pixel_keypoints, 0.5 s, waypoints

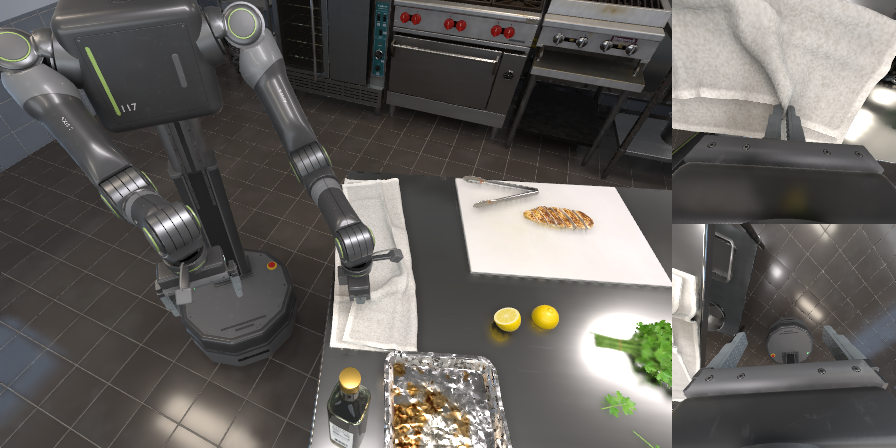R -252 147 739, 1 68 73, -94 26 -23, 110. L 59 178 924, 10 68 73, 3 73 -68, 7. Camera 834, -1 -68 -73

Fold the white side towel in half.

R354555500 L519558483522607488522597482
